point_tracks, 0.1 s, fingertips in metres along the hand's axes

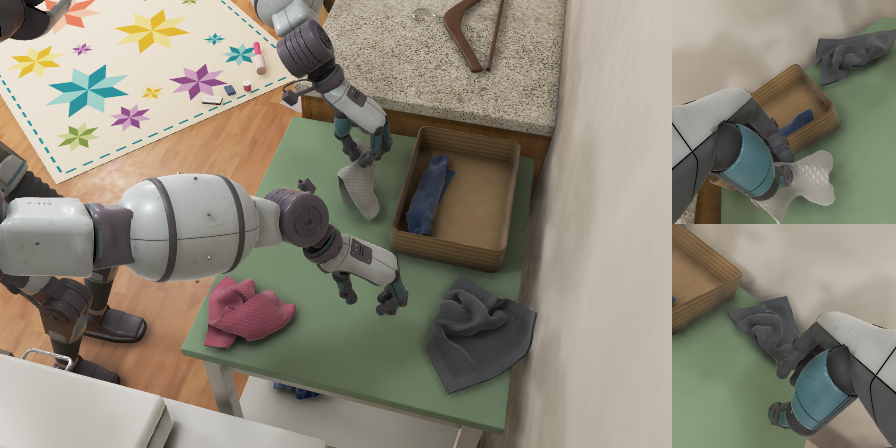R 55 129 1151, 0 65 76, 99 11 -10, 34, tips 21 31 153, 30 85 154, 6 85 154. L 49 -138 1346, 0 65 76, -96 -21 19, 3, tips 18 -48 152, 30 -69 153, 6 -73 153. Camera 1079, -1 -65 -76
0: (368.8, 255.0, 1.060)
1: (351.1, 295.0, 1.154)
2: (381.6, 298.7, 1.149)
3 thumb: (0.021, 0.031, 0.153)
4 index: (0.030, 0.085, 0.154)
5 middle: (0.006, 0.085, 0.154)
10: (360.6, 109.8, 1.255)
11: (353.6, 154.7, 1.348)
12: (364.3, 156.8, 1.344)
13 thumb: (0.018, -0.048, 0.152)
14 index: (0.030, -0.069, 0.153)
15 middle: (0.006, -0.073, 0.153)

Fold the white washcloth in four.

0: (369.0, 255.0, 1.060)
1: (351.2, 294.9, 1.154)
2: (381.6, 298.7, 1.149)
3 thumb: (0.021, 0.030, 0.153)
4 index: (0.030, 0.084, 0.154)
10: (360.6, 109.7, 1.255)
11: (354.3, 154.7, 1.348)
12: (363.7, 156.6, 1.344)
13 thumb: (0.024, -0.068, 0.143)
14 index: (0.029, -0.057, 0.148)
15 middle: (0.007, -0.066, 0.150)
